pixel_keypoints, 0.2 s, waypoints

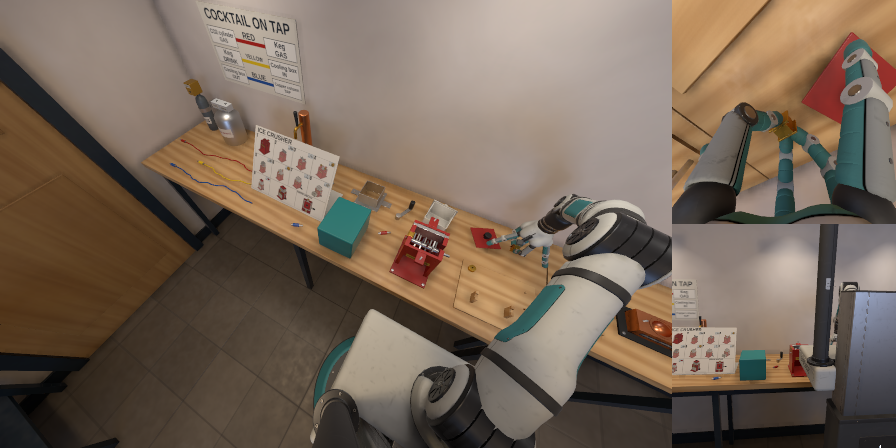R 708 92 879, -1 55 84, 47 -73 49, 15, tips 0 -16 144, 96 -31 142, 7 14 144, -7 14 144, -99 -32 140. Base. Camera 840, 0 -55 -83

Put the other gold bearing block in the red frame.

R697508465672534475673528466t500530475i497501502m490473480r510474481l499500500 B500500500
